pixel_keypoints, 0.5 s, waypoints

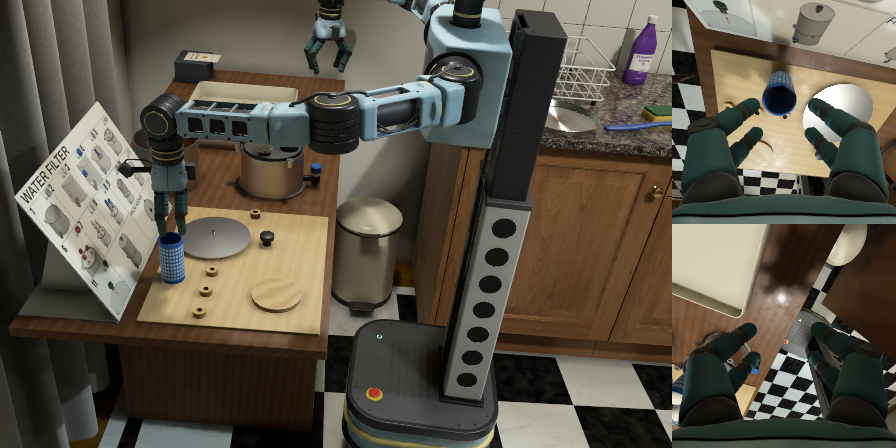R -26 -433 1846, -8 84 54, 92 -15 36, 55, tips 18 -36 131, 19 36 131, -19 36 131, -19 -36 131. L -321 -9 1326, -6 83 55, -13 -55 82, 49, tips 19 33 131, 19 -33 131, -19 -33 131, -19 33 131. Base. Camera 1681, 7 -84 -54

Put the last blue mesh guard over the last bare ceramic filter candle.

R493199500476265499503262501t500501500m500500500r500500500 L331450517336512516334541516t500500500i500500500m500500500 B500500500
